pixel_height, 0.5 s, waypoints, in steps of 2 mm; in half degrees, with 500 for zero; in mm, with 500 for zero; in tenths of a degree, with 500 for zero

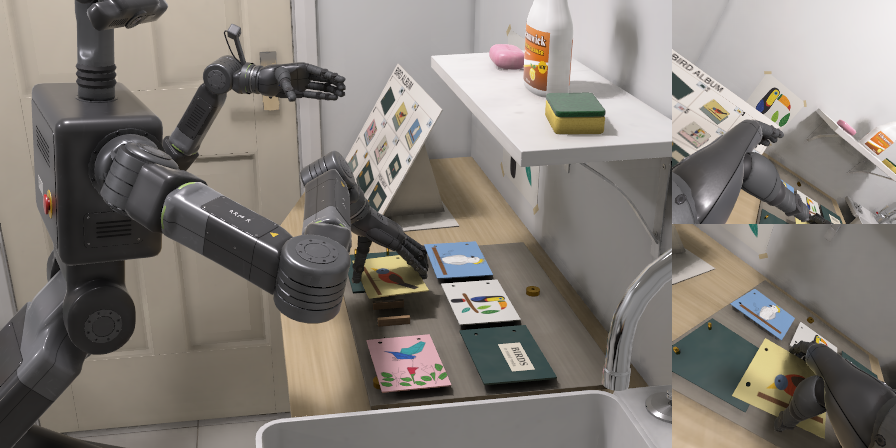R 53 716 1434, -9 99 9, 99 8 12, 96, tips -1 6 125, 21 121 115, 4 122 116, -13 123 112, -28 116 93. L -55 462 1748, 57 18 -80, -82 10 -56, 96, tips 15 12 123, 21 -106 124, 4 -106 125, -13 -107 122, -28 -104 102. Base. Camera 1560, -1 40 92, 100 3 0

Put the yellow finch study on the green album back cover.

R369257416500503501490t500509501i500498501m500498501r500498501l499501500 L315088549500500500500 B500500500
